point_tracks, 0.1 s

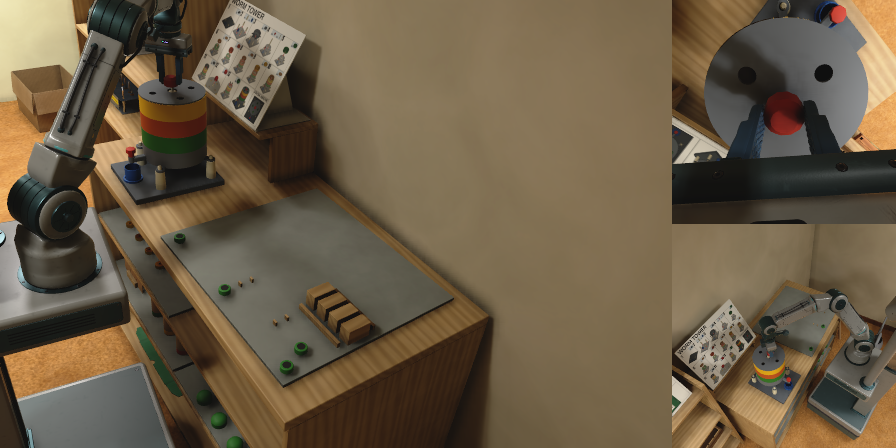R -445 -392 1590, -11 81 57, -99 -16 4, 36. Camera 942, 11 -82 -57
0: (167.2, 32.9, 1.522)
1: (179.8, 78.9, 1.589)
2: (159.5, 75.8, 1.591)

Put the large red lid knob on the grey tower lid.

0: (167.6, 32.8, 1.526)
1: (178.0, 78.3, 1.594)
2: (162.0, 75.8, 1.596)
